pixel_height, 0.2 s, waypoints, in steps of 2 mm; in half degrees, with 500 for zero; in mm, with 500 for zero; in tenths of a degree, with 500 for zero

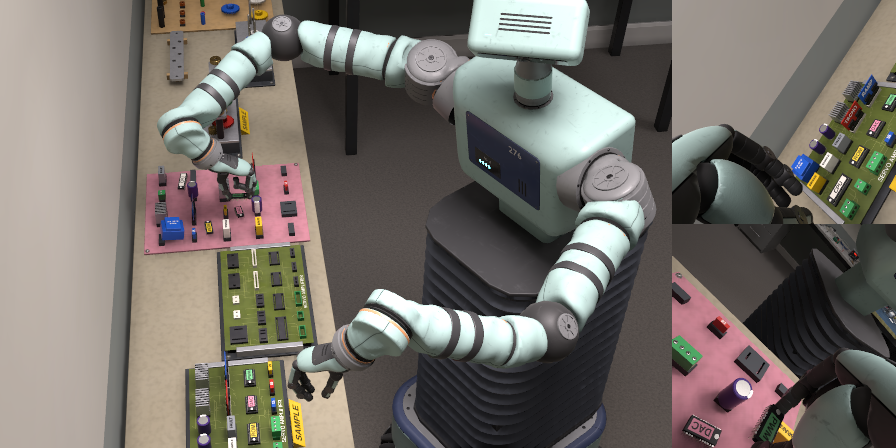R -195 1278 1504, 1 100 1, 100 -1 5, 15, tips 13 20 104, 13 59 105, 6 37 53. L -26 1135 893, 0 100 0, 99 0 -14, 10, tips 13 -28 105, 18 -51 105, 4 -51 106. Base. Camera 2160, 0 67 74, 100 0 0

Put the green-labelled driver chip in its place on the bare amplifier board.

R245202441499535500485t502515496i502486496m500500500 L317390512500500500499i500500501m500500500
